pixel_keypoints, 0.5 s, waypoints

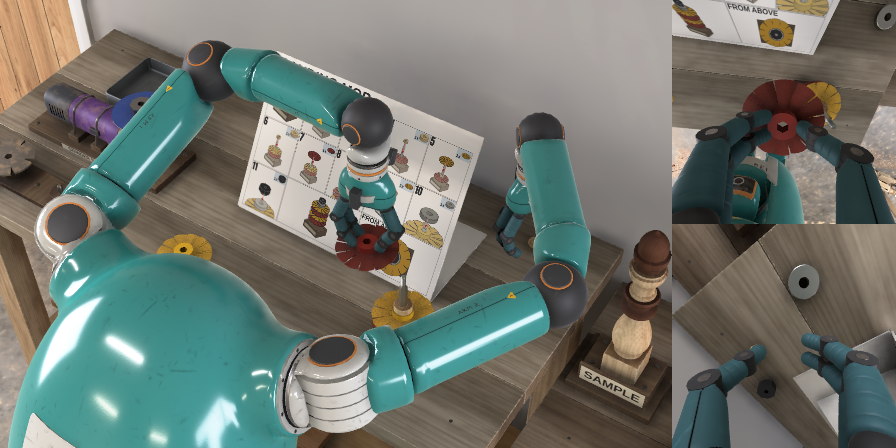R 323 27 1890, 4 70 71, -91 33 -27, 38, tips 0 -28 145, 12 27 146, -12 27 146. L 49 23 1723, 2 70 71, 85 36 -38, 26, tips 0 22 145, 12 -21 146, -12 -21 146. Base. Camera 1468, -3 -69 -72

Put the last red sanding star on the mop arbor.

R695447500704513500673532500t500501500i500500500m500500500 L568470480575560482558548479t500487496i500509498m500510497
